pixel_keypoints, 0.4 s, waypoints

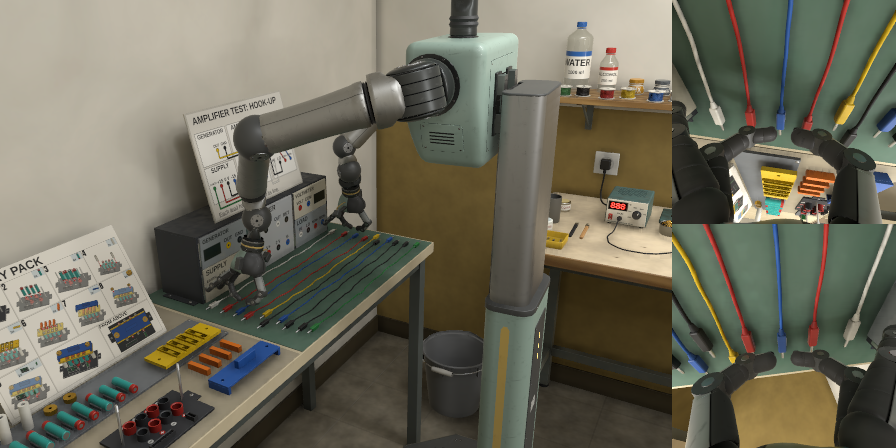R 63 18 2136, 9 81 58, -85 -24 47, 14, tips 0 -17 129, 23 103 129, 0 15 130, -23 103 129. L -247 210 1666, -18 97 19, 85 25 -46, 14, tips 0 17 129, 23 -102 129, 0 -15 131, -23 -103 129. Base. Camera 815, -3 -93 -36

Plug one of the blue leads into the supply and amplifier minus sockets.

R515463500523509499512505501t500500500i500500500m500500500r500500500 L412562509412629508400622510t500502500i500501501m500498500r500500500
